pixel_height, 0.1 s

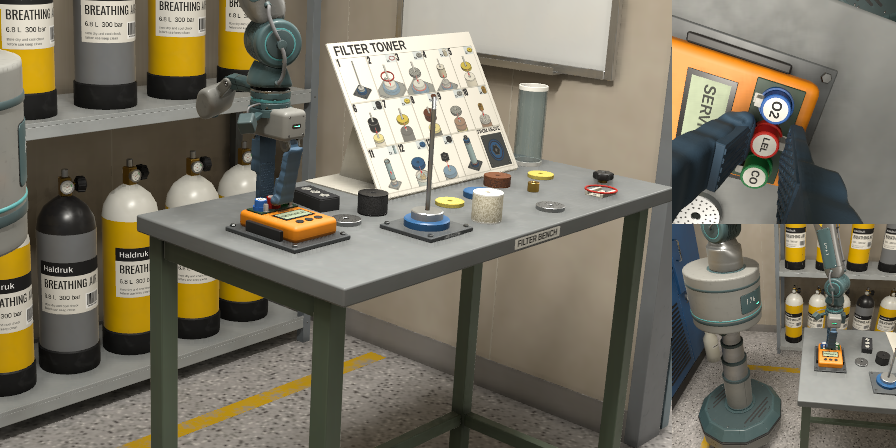R -93 457 1740, -1 100 0, -73 -1 68, 23. Base. Camera 511, 1 28 96, 100 -4 0

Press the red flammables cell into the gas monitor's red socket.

R266197050499500499515 B500500500
